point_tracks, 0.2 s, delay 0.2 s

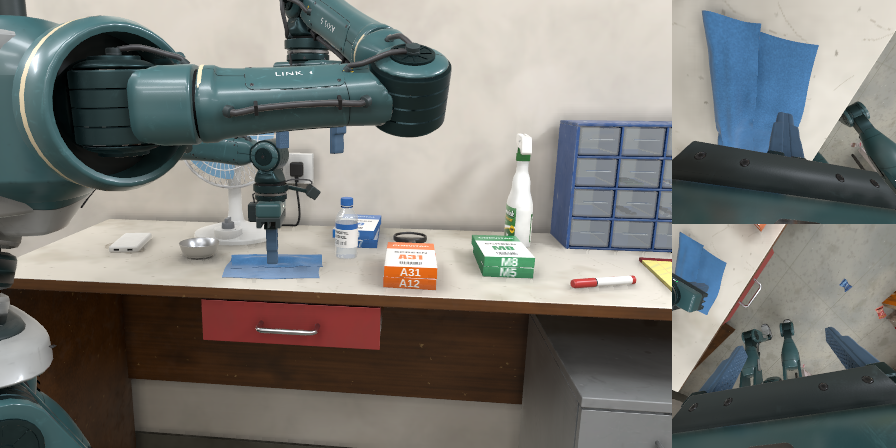R -42 -125 900, 0 98 22, 72 15 -67, 110. L -129 68 1190, 0 98 21, -1 21 -98, 0. Base. Camera 469, 1 -98 -22
0: (307.1, 61.1, 0.874)
1: (279.6, 139.5, 0.944)
2: (338.2, 144.6, 0.856)
10: (270.1, 198.4, 1.164)
11: (271.0, 257.9, 1.180)
12: (272.1, 255.3, 1.199)
base: (0.000, 0.000, 0.000)

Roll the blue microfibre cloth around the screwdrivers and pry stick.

0: (307.1, 61.2, 0.874)
1: (279.7, 139.6, 0.944)
2: (338.3, 144.7, 0.856)
10: (276.5, 185.4, 1.208)
11: (277.3, 242.9, 1.224)
12: (278.2, 240.6, 1.244)
